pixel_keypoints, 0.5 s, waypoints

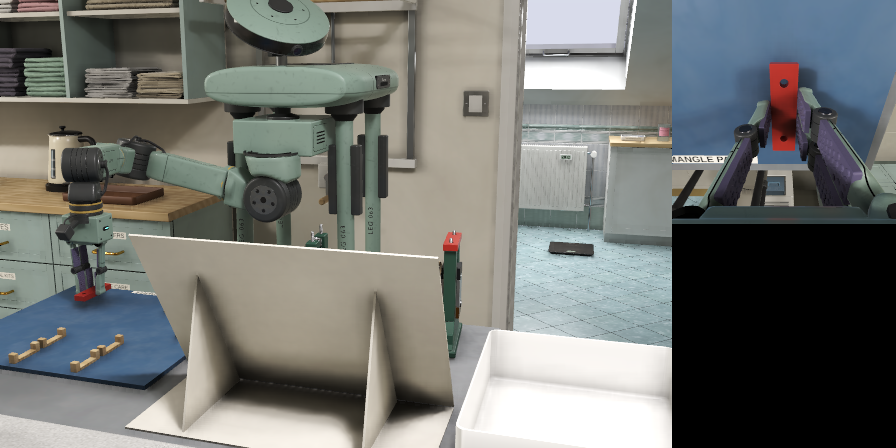R -495 124 1526, 1 98 22, -95 -6 31, 24. Base. Camera 1358, -1 -98 -22

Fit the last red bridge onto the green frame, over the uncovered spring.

R312438453325530455308529453 B500500500
